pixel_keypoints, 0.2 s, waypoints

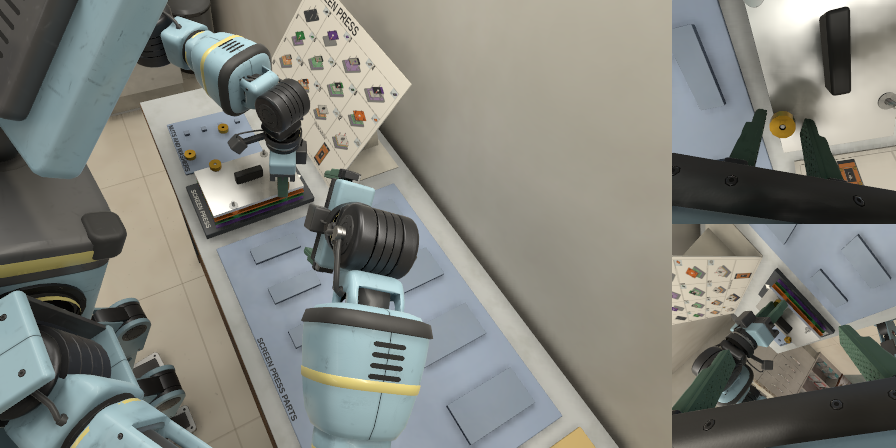R -21 -14 644, -30 -16 94, -26 96 8, 110. L -111 -86 893, -10 55 83, -5 -84 55, 37. Base. Camera 1631, 10 -54 -83

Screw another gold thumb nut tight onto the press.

R511504499497422499475545499 L447377498447422499446454499 B500500500
